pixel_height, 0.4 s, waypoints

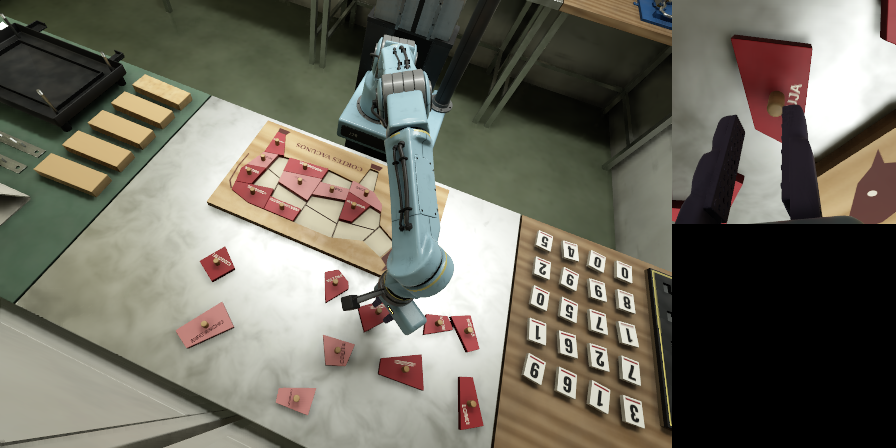R 156 642 170, -11 99 -7, -53 0 85, 26. Base. Camera 697, 9 87 48, 99 -10 0

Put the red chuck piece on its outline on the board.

R378303045499500500500 B500500500
